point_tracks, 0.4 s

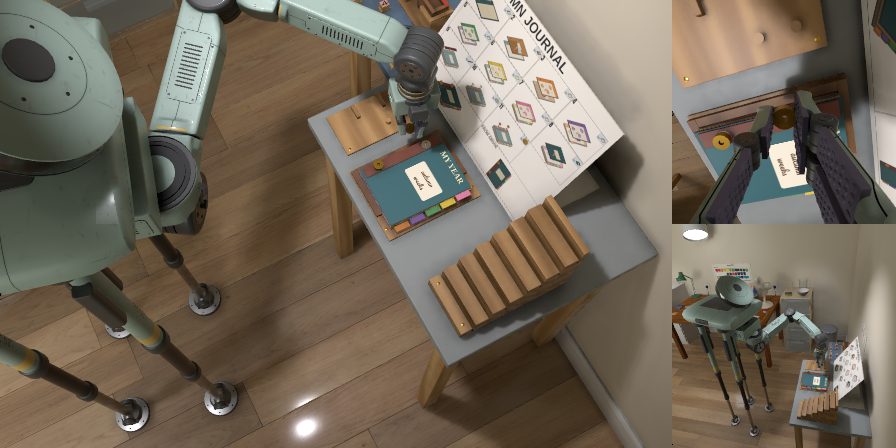R 145 -193 1501, 3 36 93, 98 -19 4, 17. Base. Camera 2198, -3 -37 -93
0: (412.9, 92.6, 1.389)
1: (399.6, 126.4, 1.500)
2: (418.1, 122.9, 1.502)
base: (0.000, 0.000, 0.000)

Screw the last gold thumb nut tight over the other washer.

0: (430.6, 97.2, 1.381)
1: (422.2, 132.7, 1.490)
2: (429.0, 125.9, 1.495)
